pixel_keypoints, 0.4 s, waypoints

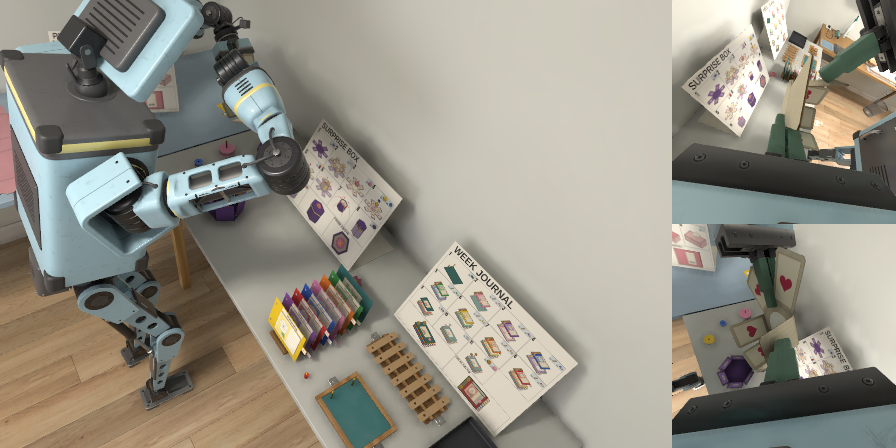R -235 -372 1375, 3 -4 100, 90 -43 -5, 0. L -262 -420 1463, 42 91 2, -71 34 -62, 1. Base. Camera 1267, 13 -66 -74

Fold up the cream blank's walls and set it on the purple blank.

R403296548407314544417308544 L394230500410286502413285498 B500500500
